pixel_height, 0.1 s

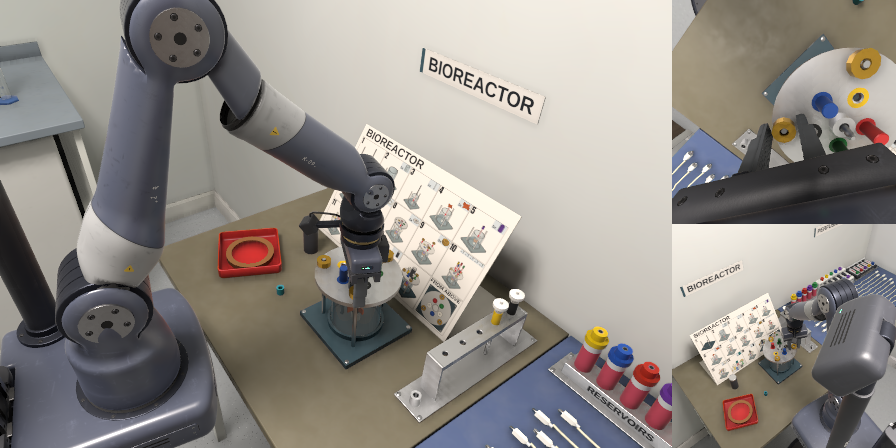R 49 615 618, -1 100 0, -15 0 99, 33. Base. Camera 772, 1 60 80, 100 -2 0

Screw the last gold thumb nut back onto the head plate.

R356291157500500500467
